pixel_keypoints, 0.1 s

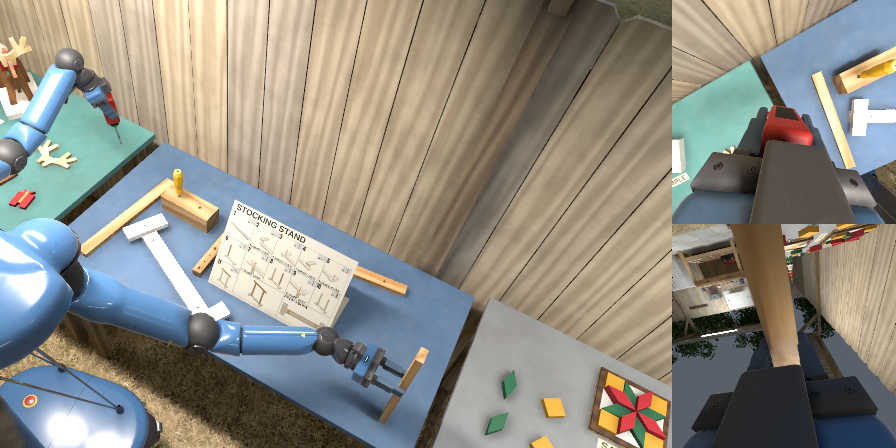R 168 404 1392, 88 44 -19, 46 -65 61, 38. L -718 -367 1760, 16 42 89, 40 80 -45, 46. Base. Camera 1544, 15 -62 -77

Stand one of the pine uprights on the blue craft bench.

R523703501562750503568726499 L255292499277336500274318498 B500500500
